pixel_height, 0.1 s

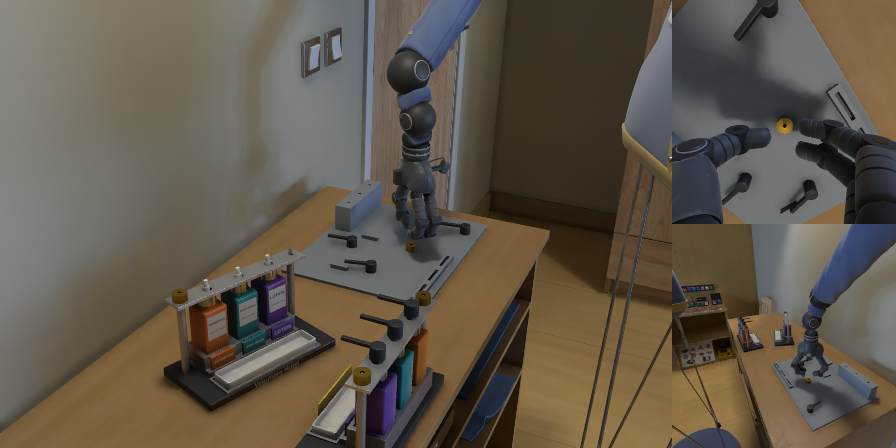R 176 786 1611, 1 100 1, 38 0 -93, 30, tips 0 -27 159, 15 26 161, -15 25 160. Base. Camera 841, 0 43 90, 100 -1 0

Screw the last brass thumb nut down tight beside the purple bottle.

R411238035500500501501t500500500i500501500m500500500 B500500500
